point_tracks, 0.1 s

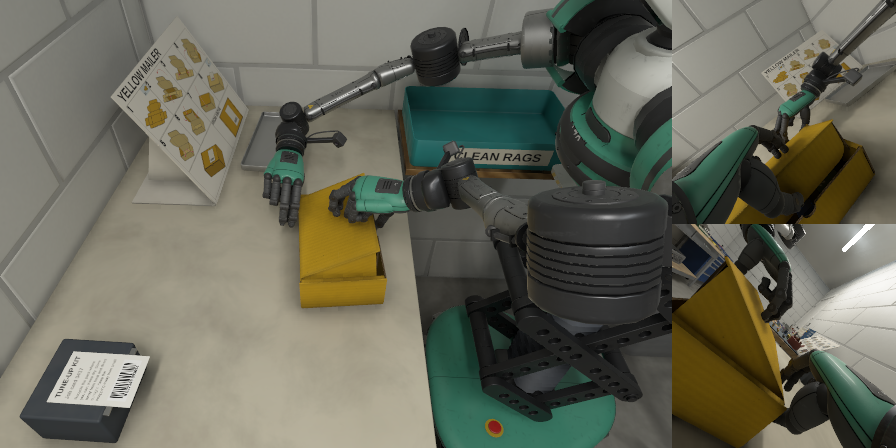R -97 -13 898, -15 97 19, 6 20 -98, 27, tips 15 25 125, 24 67 126, 6 66 125, -10 40 66, -21 39 60. L 38 -14 826, -33 53 78, 89 44 8, 58, tips 16 -10 125, 23 -83 125, 6 -83 125, -10 -41 60, -22 -40 55. Base. Camera 670, 2 -72 -69
0: (294.8, 157.5, 0.875)
1: (287.4, 214.6, 0.921)
2: (286.4, 219.0, 0.875)
3: (0.015, 0.025, 0.125)
4: (0.024, 0.067, 0.126)
5: (0.006, 0.066, 0.125)
6: (-0.010, 0.040, 0.066)
7: (-0.021, 0.039, 0.060)
10: (382.4, 175.6, 0.733)
11: (374.3, 224.6, 0.829)
12: (336.9, 206.0, 0.823)
13: (0.016, -0.010, 0.125)
14: (0.023, -0.083, 0.125)
15: (0.006, -0.083, 0.125)
16: (-0.010, -0.041, 0.060)
17: (-0.022, -0.040, 0.055)
base: (0.000, 0.000, 0.000)

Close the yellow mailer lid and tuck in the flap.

0: (294.7, 157.5, 0.875)
1: (287.3, 214.6, 0.920)
2: (286.3, 218.8, 0.876)
4: (0.024, 0.067, 0.125)
6: (-0.010, 0.040, 0.065)
7: (-0.021, 0.039, 0.059)
10: (383.2, 177.5, 0.734)
11: (372.0, 224.3, 0.831)
12: (342.1, 209.4, 0.826)
13: (0.015, -0.014, 0.125)
14: (0.023, -0.080, 0.125)
15: (0.006, -0.080, 0.125)
17: (-0.021, -0.041, 0.054)
